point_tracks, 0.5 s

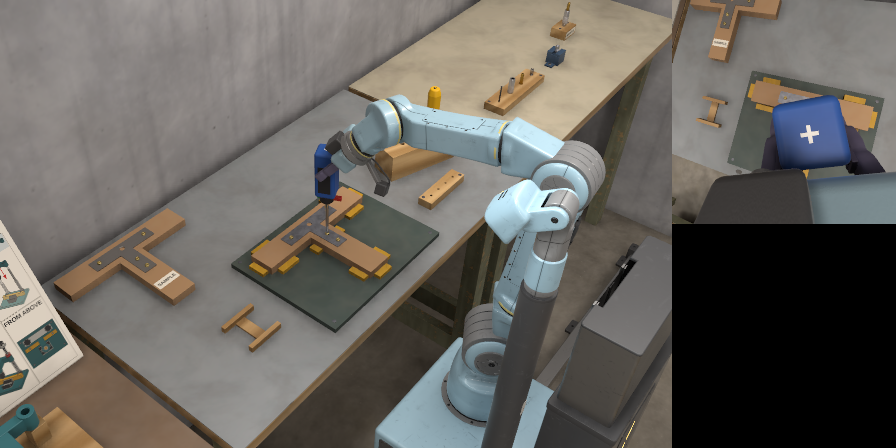R -26 -98 1483, -65 44 62, 25 -64 72, 42. Base. Camera 1107, 1 -75 -66
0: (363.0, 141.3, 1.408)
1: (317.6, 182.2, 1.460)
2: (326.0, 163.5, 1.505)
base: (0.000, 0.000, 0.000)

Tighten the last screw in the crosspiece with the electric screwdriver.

0: (365.6, 136.9, 1.408)
1: (320.8, 178.5, 1.458)
2: (325.6, 162.4, 1.496)
